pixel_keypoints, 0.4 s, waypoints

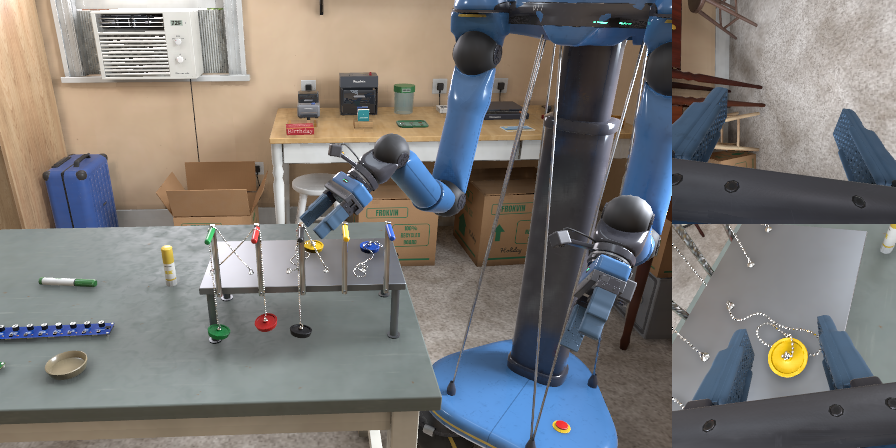R -45 1 1111, -72 68 -10, -45 -36 82, 57. L 380 174 843, -48 83 -28, 12 38 92, 94. Camera 636, 0 -92 -40

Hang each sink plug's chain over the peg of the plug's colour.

R516462508 L767567500
